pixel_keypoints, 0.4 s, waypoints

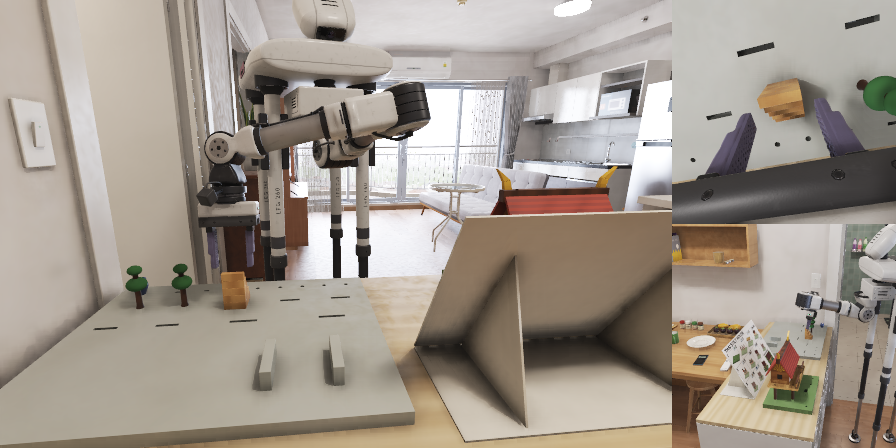R -211 76 680, 3 100 9, -100 4 -8, 59. Base. Camera 344, -1 -97 -23

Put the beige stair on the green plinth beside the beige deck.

R396507515418592516380594514 B500500500
